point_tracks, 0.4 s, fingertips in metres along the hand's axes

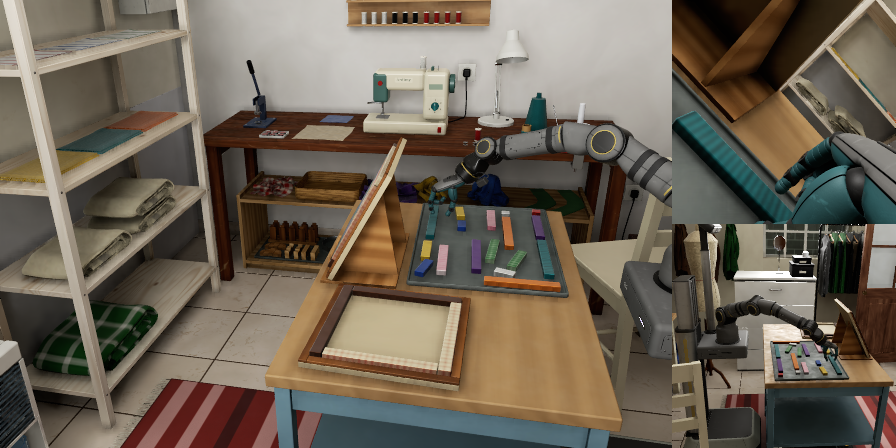R 294 -35 1691, -6 91 41, -98 -14 17, 17, tips 13 19 104, 13 60 105, 6 36 62. Base. Camera 702, -3 -91 -40
0: (445.4, 170.2, 1.641)
1: (446.0, 211.4, 1.688)
2: (432.9, 209.6, 1.694)
3 thumb: (0.013, 0.019, 0.104)
4 index: (0.013, 0.060, 0.105)
5 middle: (0.006, 0.036, 0.062)
base: (0.000, 0.000, 0.000)

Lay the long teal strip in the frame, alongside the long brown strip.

0: (437.2, 176.5, 1.653)
1: (438.5, 217.1, 1.700)
2: (425.5, 215.4, 1.707)
